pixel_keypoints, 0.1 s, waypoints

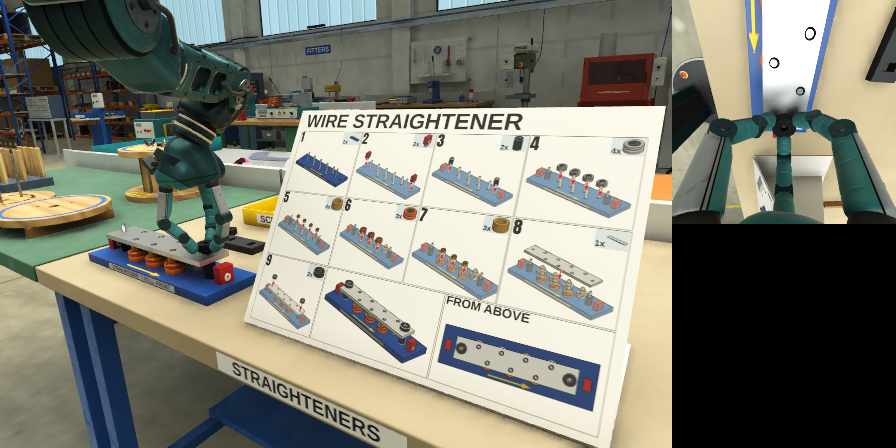R -201 27 716, 11 95 30, 88 -24 41, 23, tips 0 -20 152, 17 10 152, -17 10 152. Base. Camera 295, -5 -96 -28

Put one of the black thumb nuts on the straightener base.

R357409509365524523378524479t500522489i473484482m526483482 B500500500
